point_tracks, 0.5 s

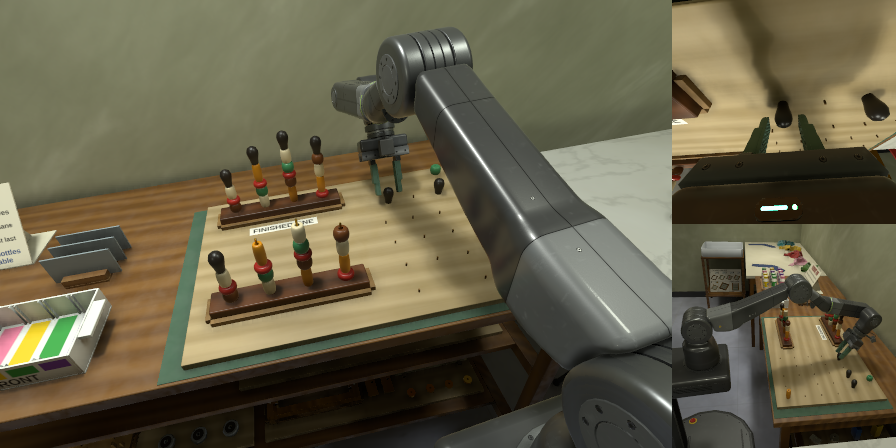R 125 -84 869, 16 98 14, 98 -17 9, 40. Base. Camera 533, -9 -78 -61
0: (380.2, 137.0, 0.853)
1: (375.2, 189.9, 0.867)
2: (399.6, 185.7, 0.872)
base: (0.000, 0.000, 0.000)

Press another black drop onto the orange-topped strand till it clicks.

0: (380.2, 141.6, 0.859)
1: (380.4, 193.1, 0.875)
2: (394.6, 190.7, 0.878)
